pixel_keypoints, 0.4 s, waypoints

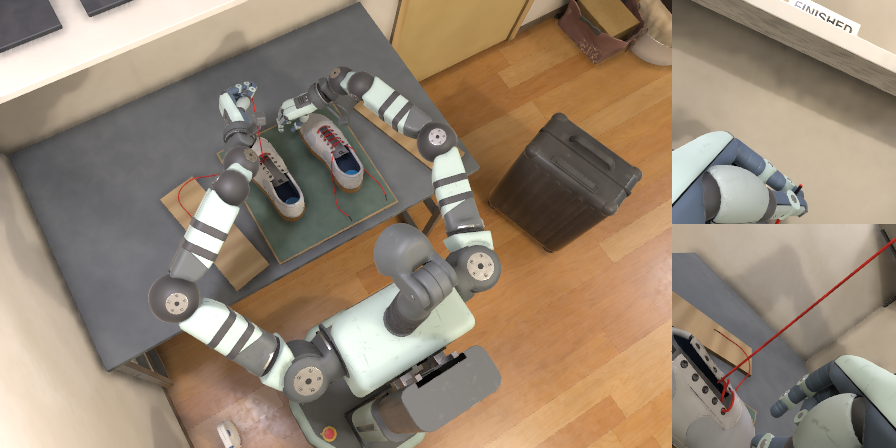R -126 -249 1508, -34 44 83, -89 12 -43, 9, tips 13 24 105, 13 54 105, 5 37 63, -8 34 56. L -177 -289 1212, 49 -67 57, 85 51 -13, 0, tips 11 -37 105, 14 -44 106, 5 -37 57, -9 -35 51. Base. Camera 2260, 6 -35 -94

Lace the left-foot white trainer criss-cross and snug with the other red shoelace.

R464315500457356501445357499t500500500i500501500m500500500r500500500 L370348505408304505400297505t502493498i501508497m500500500r500500499 B500499500
